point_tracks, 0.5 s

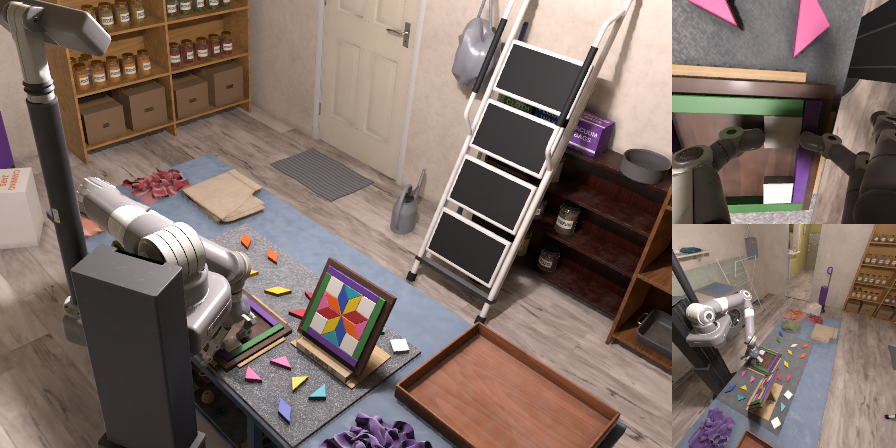R -313 352 1908, -11 84 53, -71 31 -64, 42, tips 0 -36 158, 30 114 165, 0 29 160, -30 113 165. Base. Camera 1435, 6 -82 -57
0: (230.1, 310.5, 1.845)
1: (237.6, 337.2, 1.928)
2: (220.8, 346.1, 1.889)
3: (0.000, -0.036, 0.158)
4: (0.030, 0.114, 0.165)
5: (0.000, 0.029, 0.160)
6: (-0.030, 0.113, 0.165)
base: (0.000, 0.000, 0.000)

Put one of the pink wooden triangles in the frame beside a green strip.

0: (235.1, 306.5, 1.830)
1: (243.2, 332.9, 1.916)
2: (225.0, 343.3, 1.871)
3: (0.000, -0.037, 0.158)
4: (0.030, 0.124, 0.158)
5: (0.000, 0.035, 0.160)
6: (-0.030, 0.124, 0.158)
